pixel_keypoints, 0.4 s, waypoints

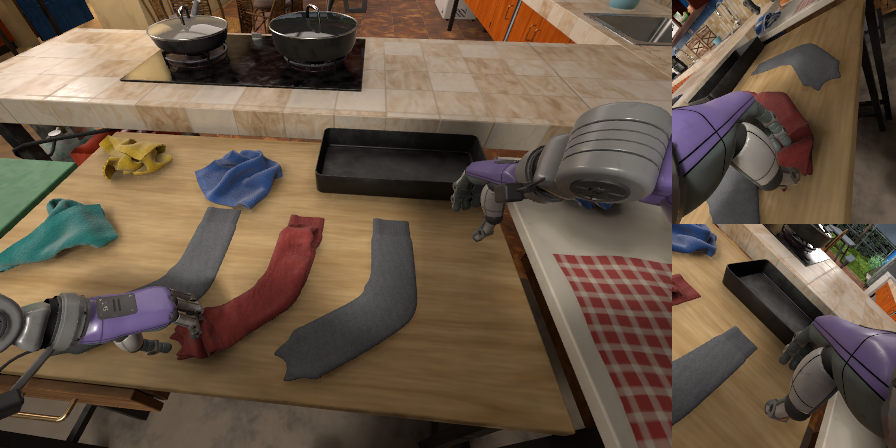R 217 -9 479, 0 66 75, -16 -74 65, 50, tips 15 15 124, 21 79 125, 4 80 125, -13 80 122. L -248 180 465, 10 62 78, -84 47 -26, 30, tips 15 -25 124, 21 -69 126, 4 -69 125, -12 -70 122. Base. Head 0 49. Camera 1305, 0 -66 -75

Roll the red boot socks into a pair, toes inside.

R699405479671520486650476480t500500500i500500500m500500500r500500500 L298632523331685522359661518t500500500i500500500m500500500r500499500 E500500
